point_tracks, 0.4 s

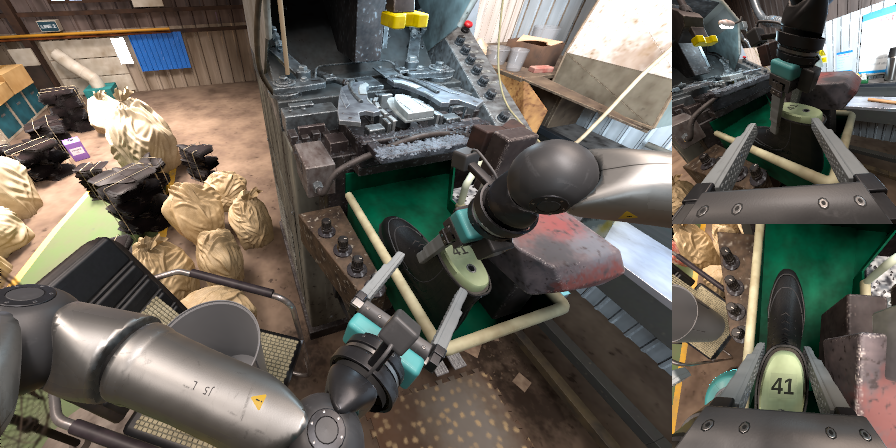R 175 47 481, -12 40 91, 96 -19 21, 56. L 121 74 389, 58 -45 67, 80 48 -36, 80. Camera 1347, 0 -74 -68
0: (482.4, 222.4, 0.372)
1: (420.1, 256.3, 0.474)
2: (460.3, 246.5, 0.489)
10: (383.4, 343.5, 0.308)
11: (461.1, 299.4, 0.371)
12: (393.2, 258.2, 0.407)

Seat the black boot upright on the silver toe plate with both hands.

0: (482.4, 222.3, 0.372)
1: (422.2, 255.4, 0.475)
2: (457.5, 247.0, 0.489)
10: (390.0, 348.2, 0.310)
11: (465.0, 302.0, 0.373)
12: (396.6, 261.6, 0.409)
